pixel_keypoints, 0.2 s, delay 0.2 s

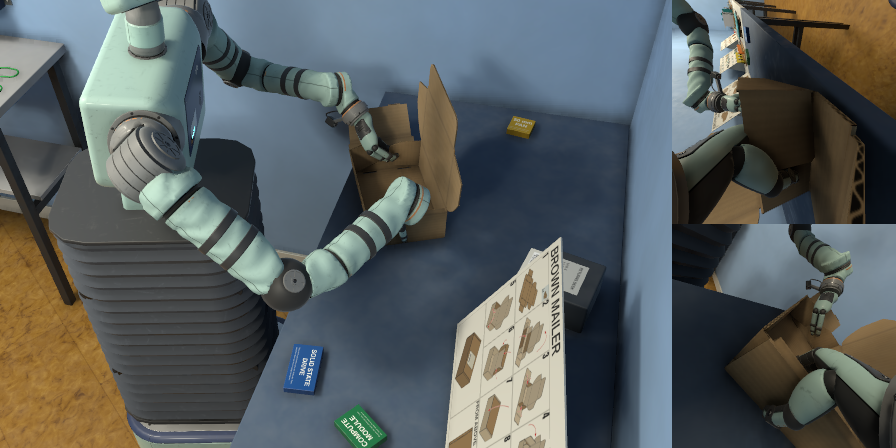R 138 12 1610, 18 68 71, -11 -70 71, 36, tips 13 18 104, 18 67 106, 4 67 105. L 130 -157 1767, 77 42 49, -6 -71 71, 0, tips 13 -32 103, 19 -41 104, 4 -42 105. Base. Camera 1173, -4 -71 -70

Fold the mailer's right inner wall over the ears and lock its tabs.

R557448500566517504563498496t500505499i500492499m500496500 L516360500554392502555402499t503474487i498510495m501517487 B500500500
